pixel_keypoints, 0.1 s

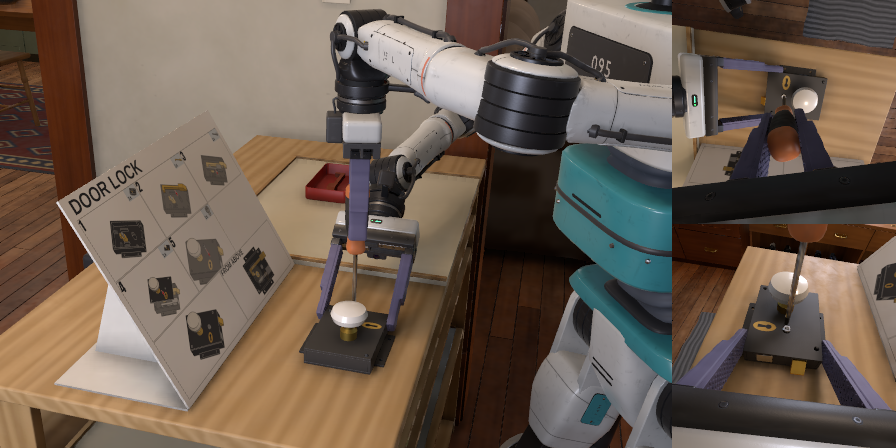R 31 136 1146, -23 84 -49, -96 -13 24, 95. L 30 2 1062, -2 92 40, 0 40 -92, 29. Base. Camera 610, 2 -91 -40

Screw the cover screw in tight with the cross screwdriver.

R536532500554642501486626499 L523375499524504513516495487 B500500500
